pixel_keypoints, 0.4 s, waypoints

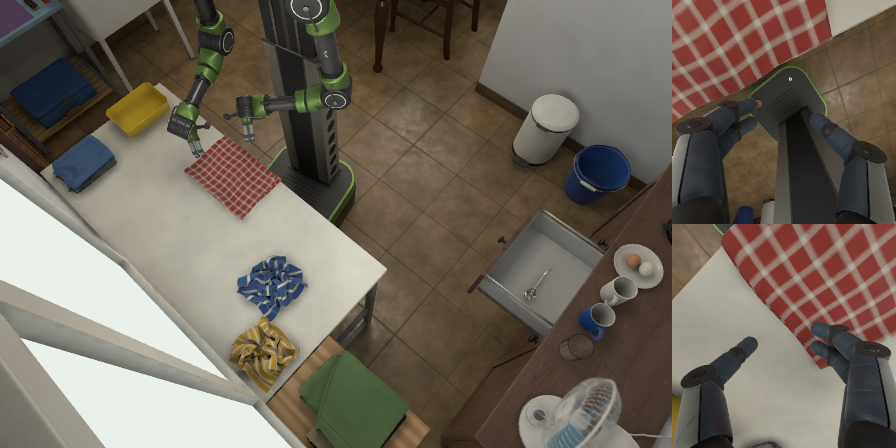R -554 -313 1842, 6 41 91, 30 86 -41, 59, tips 0 -38 146, 12 37 147, -12 37 146. L -363 -379 1865, -10 46 88, -29 -86 41, 59, tips 0 38 146, 12 -37 146, -12 -38 146. Base. Camera 1827, -3 -42 -91

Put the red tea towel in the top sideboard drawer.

R352356500361372500365395500t500501500i500500500m500500500 L409331500409347501413374499i500500500m500500500 B522479634
